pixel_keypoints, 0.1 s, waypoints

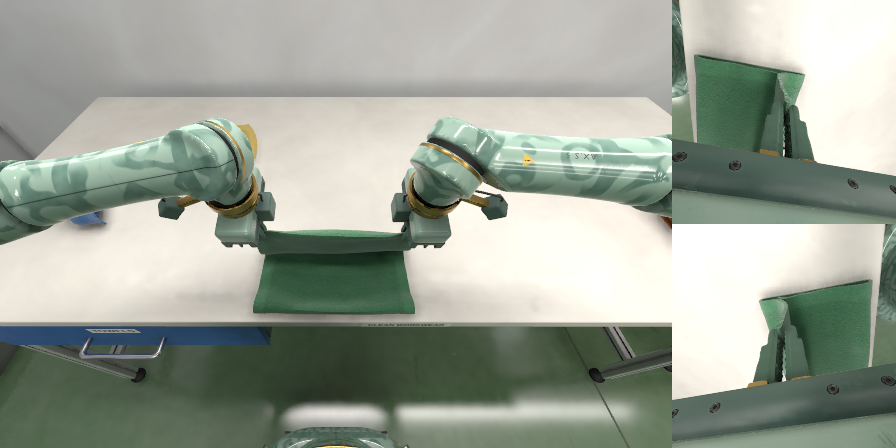R 129 16 499, 0 42 91, 0 91 -42, 6. L -136 14 500, 1 41 91, 0 -91 41, 4. Base. Head 0 52. Camera 1324, 0 -62 -79

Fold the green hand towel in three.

R591491498570521502572545500 L401490499424523499422538504 E499500
